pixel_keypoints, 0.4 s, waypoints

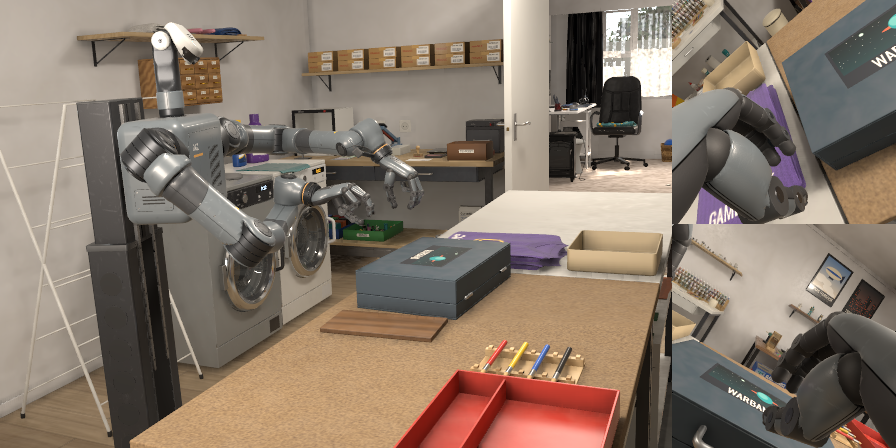R 73 -22 1960, 68 73 -9, 60 -62 -50, 23, tips 17 27 123, 25 67 124, 6 67 125, -13 40 67. L 185 -57 2102, 6 98 21, -92 -3 39, 31, tips 17 -23 123, 26 -70 125, 6 -70 124, -13 -41 67. Base. Camera 546, -5 -98 -19

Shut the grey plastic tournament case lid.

R496436501522492500531479502t500501500i500500500m500500500r500500500 L564404501555468502575468500t500500500i500499500m500500500r500500500 B500500500
